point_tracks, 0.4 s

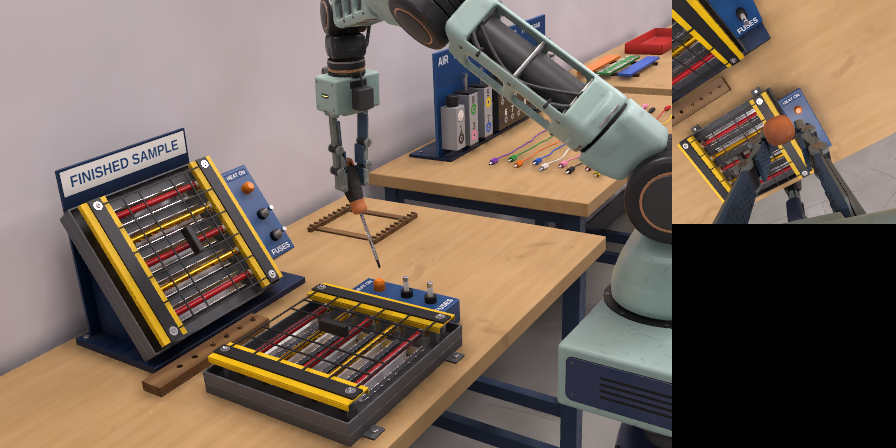R 27 -85 1450, 5 92 39, 79 -27 55, 33. Base. Camera 714, -8 -93 -36
0: (347.4, 108.3, 1.403)
1: (338.7, 178.4, 1.435)
2: (361.9, 171.2, 1.464)
base: (0.000, 0.000, 0.000)

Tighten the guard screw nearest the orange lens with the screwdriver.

0: (344.0, 109.0, 1.395)
1: (338.5, 176.7, 1.438)
2: (345.1, 173.4, 1.453)
